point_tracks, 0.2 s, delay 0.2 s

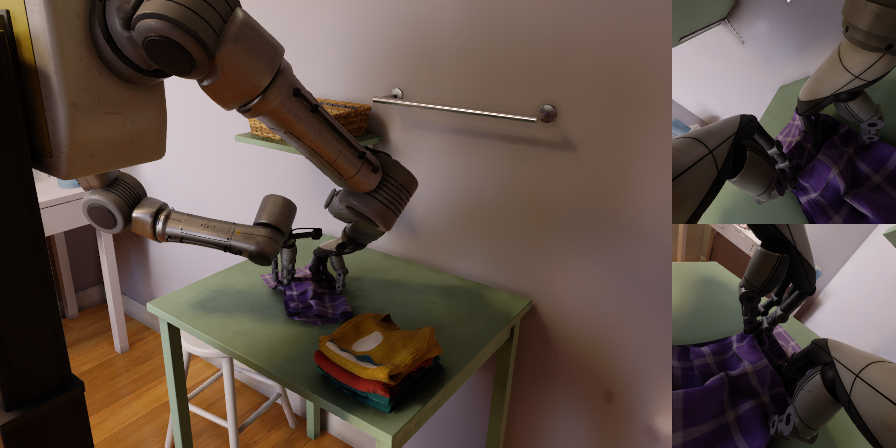R -18 151 1387, -3 92 39, -71 -29 64, 44, tips 14 21 134, 25 81 135, 6 81 136, -11 82 131. L -116 126 1347, -1 91 41, 6 41 -91, 0, tips 17 -39 134, 26 -52 135, 8 -51 135, -11 -51 131. Base. Camera 662, 0 -93 -36
0: (328.8, 240.1, 1.340)
1: (337.0, 289.5, 1.366)
2: (318.6, 280.1, 1.407)
3: (0.014, 0.021, 0.134)
4: (0.025, 0.081, 0.135)
5: (0.006, 0.081, 0.136)
6: (-0.011, 0.082, 0.131)
10: (284.8, 230.3, 1.297)
11: (286.2, 278.1, 1.338)
12: (286.4, 274.0, 1.356)
13: (0.017, -0.039, 0.134)
14: (0.026, -0.052, 0.135)
15: (0.008, -0.051, 0.135)
16: (-0.011, -0.051, 0.131)
base: (0.000, 0.000, 0.000)

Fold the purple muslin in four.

0: (328.8, 240.9, 1.340)
1: (334.9, 289.3, 1.371)
2: (320.2, 281.7, 1.404)
3: (0.015, 0.026, 0.134)
4: (0.025, 0.072, 0.135)
5: (0.007, 0.072, 0.135)
6: (-0.011, 0.074, 0.131)
10: (284.9, 230.2, 1.297)
11: (286.3, 278.2, 1.338)
12: (286.5, 273.9, 1.356)
13: (0.020, -0.070, 0.121)
14: (0.020, -0.035, 0.127)
15: (0.005, -0.042, 0.130)
